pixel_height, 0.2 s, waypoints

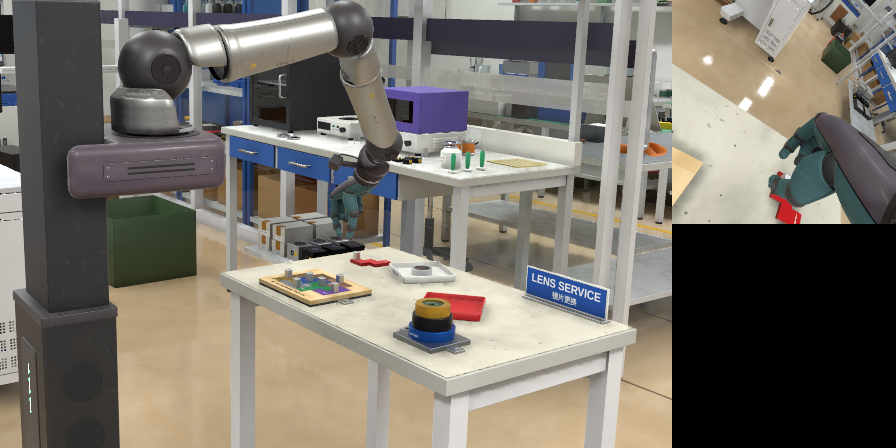R 27 466 2032, -1 100 -2, -56 1 83, 12, tips 15 27 124, 15 66 126, 7 43 74, -10 41 66, -22 40 59. Base. Camera 544, 0 22 98, 100 -2 0

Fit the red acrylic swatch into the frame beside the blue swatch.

R355234065502500499501t500500500i500500500m500500500r500500500l500500500 B500500500
